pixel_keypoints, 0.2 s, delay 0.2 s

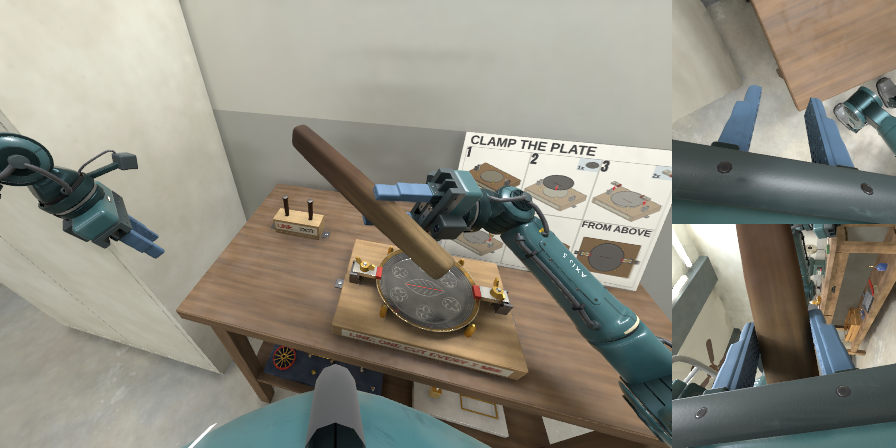R 57 -24 342, -98 -2 -22, -19 59 78, 43. L -347 37 470, 26 57 78, 64 50 -58, 40. Base. Head 0 41. Camera 483, 0 -75 -66

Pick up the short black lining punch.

R617476498548452509535490487 L250468497320541498313515498 B448453438 E500500
